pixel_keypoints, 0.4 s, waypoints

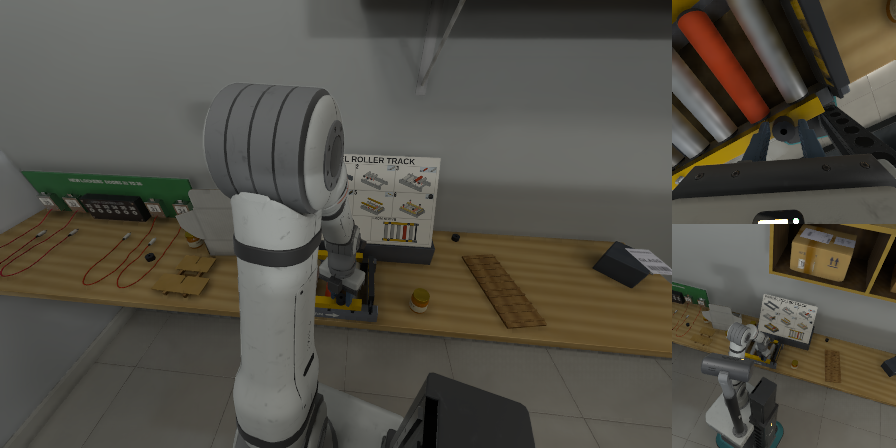R 15 207 712, 0 78 63, 86 32 -40, 37. Base. Head -70 39. Camera 698, 0 -78 -63

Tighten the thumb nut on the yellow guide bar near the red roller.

R505566500498603497511614503 B500500500 E501500
